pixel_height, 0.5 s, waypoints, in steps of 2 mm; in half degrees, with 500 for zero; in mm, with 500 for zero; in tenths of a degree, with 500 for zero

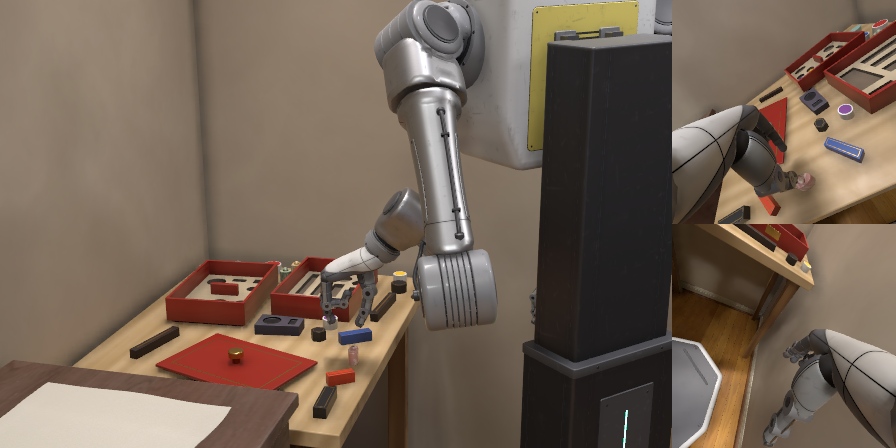R 456 753 1792, 11 99 -8, -76 13 63, 104, tips 9 -10 133, 25 112 135, 7 113 135, -11 113 131. L 4 637 1547, -4 100 1, 97 4 -22, 20, tips 14 -25 134, 16 -76 135, 7 -46 80, -11 -44 71. Base. Camera 1519, -1 29 96, 100 2 0

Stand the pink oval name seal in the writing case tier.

R562319383500500500500t500500500i500500500m500500500r500500500 L353330430500495501499t500500500i500501500m500500500r500500500 B500500500
